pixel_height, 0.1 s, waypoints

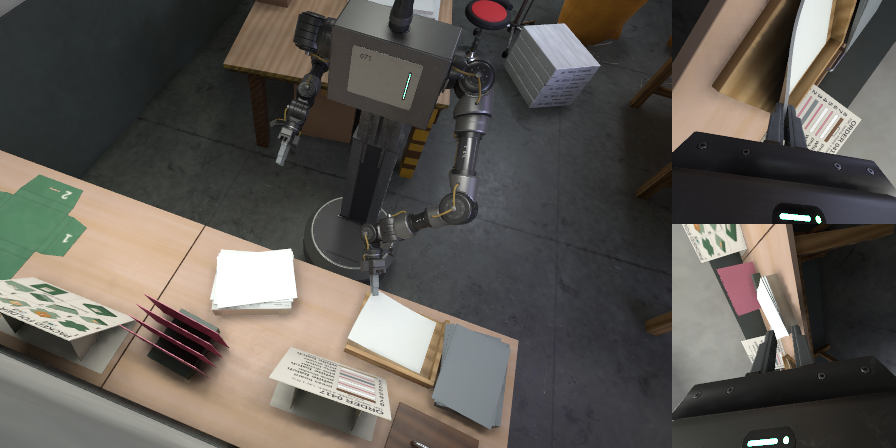R -120 1176 985, -31 50 -81, 18 87 47, 22. L 241 1288 510, 8 54 -84, 22 -83 -51, 4. Base. Camera 1386, 7 85 52, 100 -8 0

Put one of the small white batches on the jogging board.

R279161210500501500500 L371294053493501491496 B499500500
